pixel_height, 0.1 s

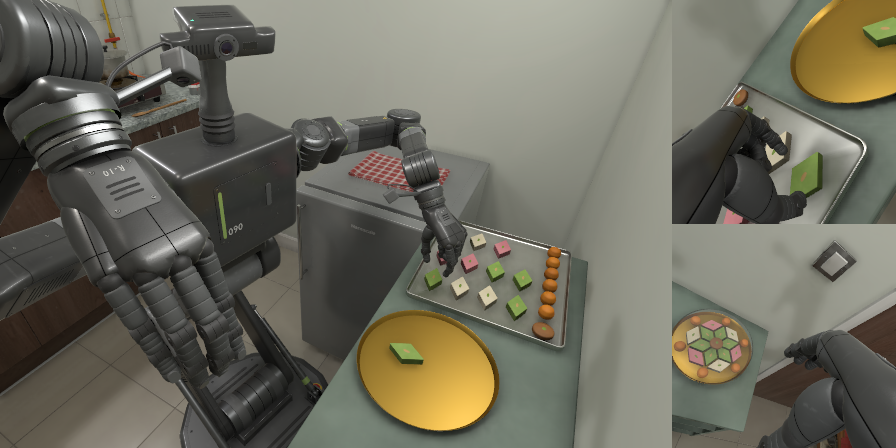R -121 256 236, 0 100 0, 75 0 -66, 96, tips 15 -12 123, 21 106 124, 4 106 125, -13 107 122, -28 104 102. L 242 599 706, 0 100 0, -57 0 82, 27, tips 15 -18 124, 15 -76 125, 6 -44 74, -10 -40 66, -21 -39 60. Base. Camera 655, 1 57 82, 100 -2 0

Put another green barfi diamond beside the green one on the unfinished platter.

R185311399500500500500 L433272032501499501501t500500500i500501500m500500500r500500500l500500500 B500500500
